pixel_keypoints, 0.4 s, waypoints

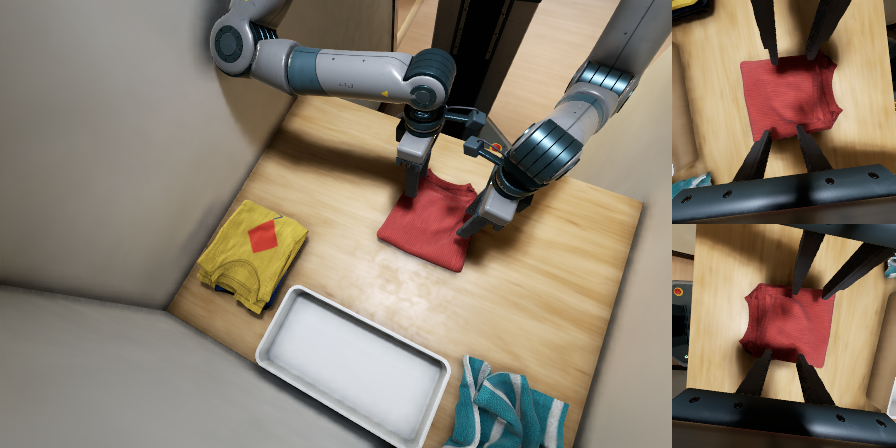R 173 -91 765, 12 50 86, -47 79 -39, 46. L 275 -5 736, -7 37 93, 46 -81 36, 46. Camera 812, -12 -32 -94

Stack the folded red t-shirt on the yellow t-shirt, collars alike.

R585380493585422494575456493 L649533496629533498617574504
